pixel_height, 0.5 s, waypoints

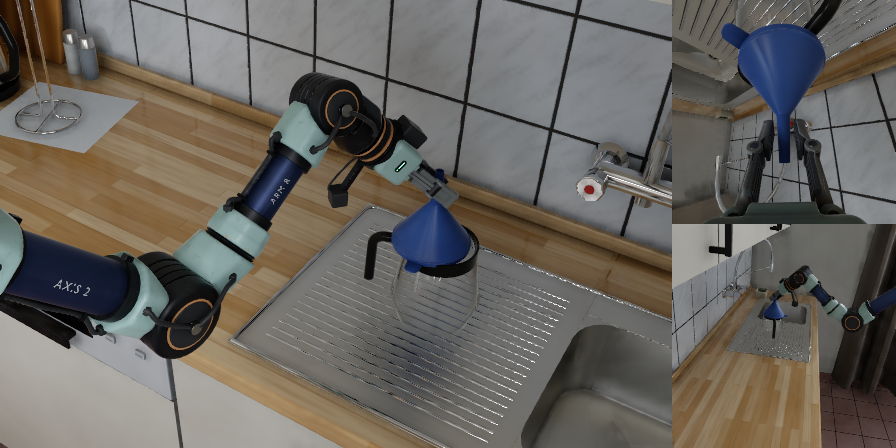R 164 653 931, 69 68 23, -31 0 95, 26. Base. Camera 886, 2 61 79, 100 -3 0

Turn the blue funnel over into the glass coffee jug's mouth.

R431189233500500499511 B500500500
